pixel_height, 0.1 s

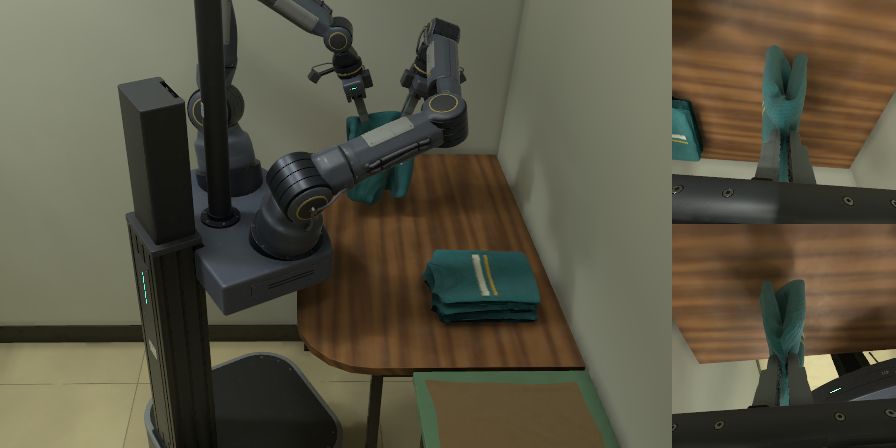R 201 881 1762, -32 95 -2, 5 0 -100, 7. L 99 882 1757, 32 95 2, -5 -1 100, 7. Base. Camera 1163, 2 57 82, 100 -3 0

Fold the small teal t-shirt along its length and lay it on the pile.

R404115282501500493499 L363115281499500507499 B500500500
